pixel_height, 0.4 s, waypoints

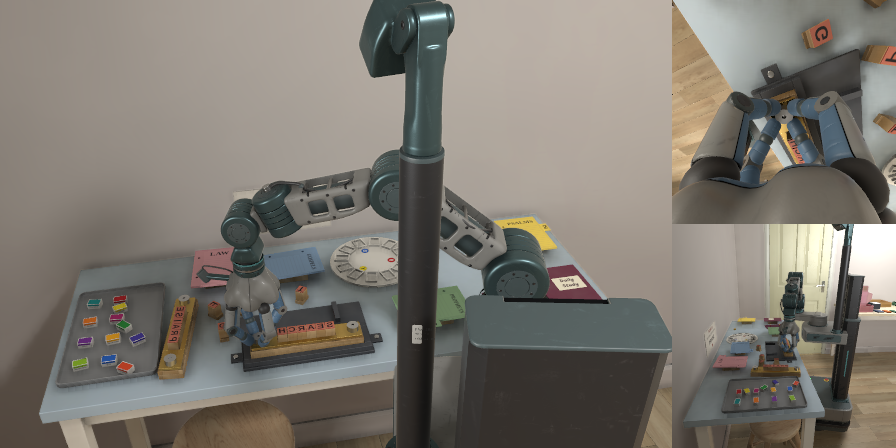R -191 864 1013, 0 100 0, 84 0 54, 19, tips 0 -19 157, 20 0 156, 0 19 157, -19 0 156. Base. Camera 920, -2 52 86, 100 4 0

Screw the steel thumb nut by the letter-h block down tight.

R256330065500412500507t500497500i502500500m500504500r498500500 B500500500
